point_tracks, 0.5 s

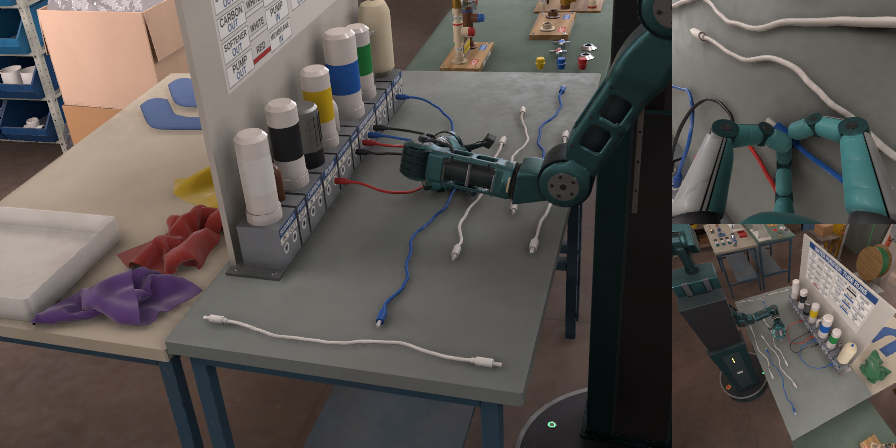R 256 -81 1762, 35 43 83, -31 89 -33, 3, tips 0 -1 124, 13 7 135, -13 7 135. Base. Camera 850, -12 -86 -50
0: (443.8, 155.6, 1.663)
1: (459.5, 179.3, 1.766)
2: (456.5, 189.0, 1.759)
3: (0.000, -0.001, 0.124)
4: (0.013, 0.007, 0.135)
5: (-0.013, 0.007, 0.135)
base: (0.000, 0.000, 0.000)

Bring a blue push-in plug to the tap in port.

0: (442.4, 133.7, 1.640)
1: (458.5, 159.4, 1.743)
2: (455.9, 167.9, 1.737)
3: (0.000, -0.006, 0.131)
4: (0.000, 0.000, 0.125)
5: (0.000, 0.000, 0.125)
